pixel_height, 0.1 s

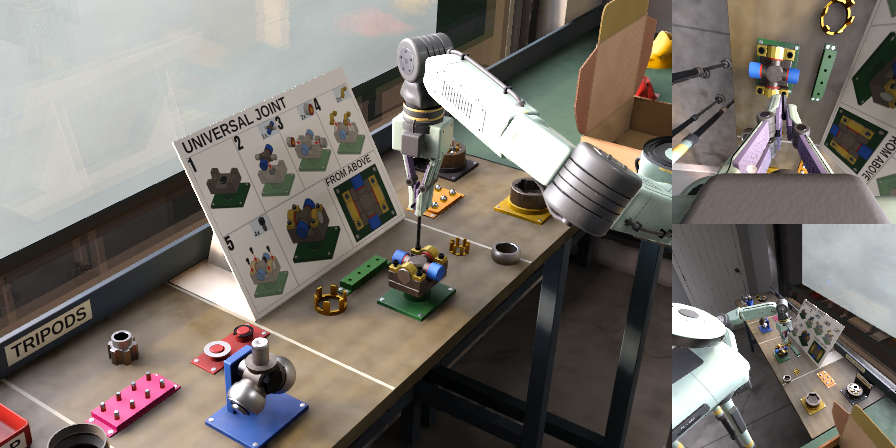R 138 709 1347, 0 100 0, -87 0 49, 4. Base. Camera 876, 0 49 87, 100 0 0

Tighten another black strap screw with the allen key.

R418201166500500500496
